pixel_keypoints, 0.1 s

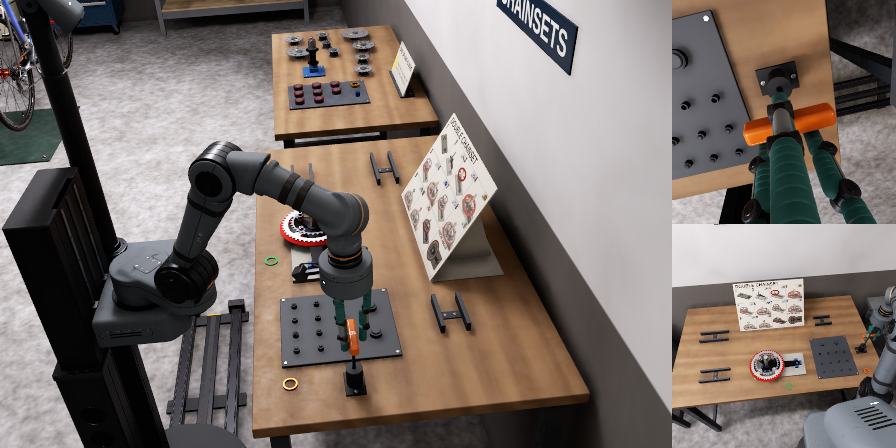R 28 225 1303, 6 82 58, 58 44 -69, 36. Base. Camera 1070, -5 -82 -57

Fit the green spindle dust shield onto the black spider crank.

R510595498
